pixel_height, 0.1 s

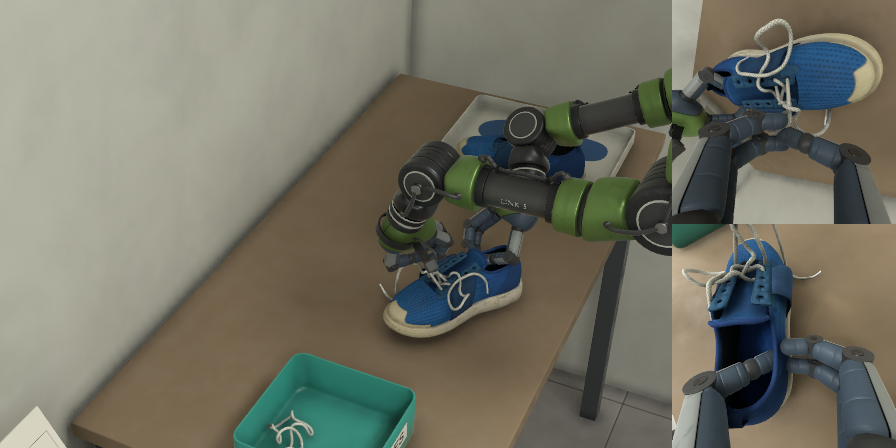R 223 1158 1481, -58 75 -33, -48 1 88, 1, tips 0 -11 128, 12 6 129, -12 8 131. L 129 1096 1410, 30 84 45, -88 43 -22, 0, tips 0 2 128, 12 -5 132, -12 0 129. Base. Camera 1213, -1 59 81, 100 1 0

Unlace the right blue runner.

R477264048501499501499t500515490i500490495m500486491 L419254124497496497500t500486488i500515489m500511492
